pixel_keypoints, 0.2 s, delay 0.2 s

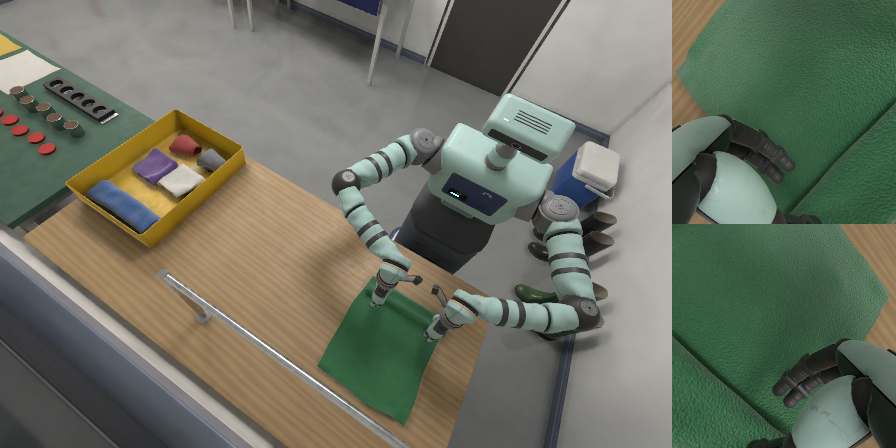R 150 230 1018, 15 15 98, -53 85 -5, 38, tips 12 14 105, 18 65 106, 4 65 106. L 303 319 982, 16 15 98, 53 -85 5, 39, tips 13 -14 105, 18 -65 105, 3 -65 105. Base. Camera 1832, 10 -52 -85

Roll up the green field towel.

R553585503553583506543608489t500496500i500504500m500504500 L609636502603626505592655487t500504500i500496500m500497500
